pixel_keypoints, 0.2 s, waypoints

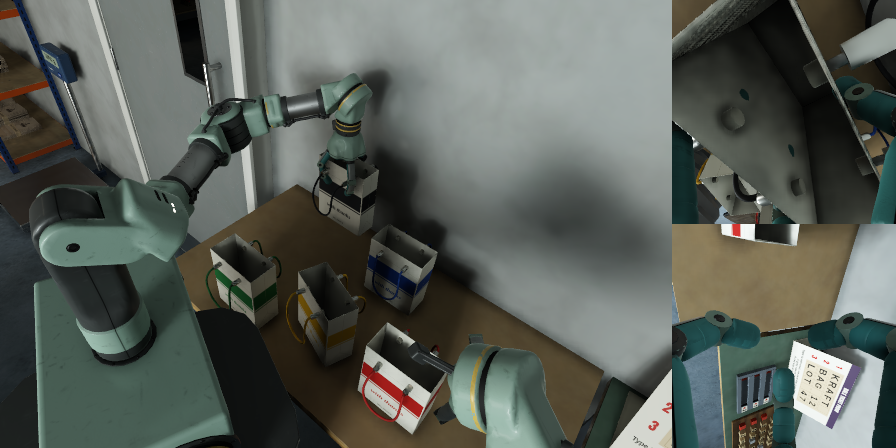R 207 239 618, 22 35 91, 84 -54 0, 40, tips 0 -28 132, 24 14 132, -24 14 132. L 19 -109 1099, -6 73 68, 70 -45 55, 68, tips 0 50 147, 31 -21 146, -33 -19 146. Base. Camera 1801, 6 -73 -68

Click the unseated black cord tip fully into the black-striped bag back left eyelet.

R650745500623762500660726500t500500500i500500500m500500500 L507412545515459537494475548t500488499i498506499m503509498 B501500500
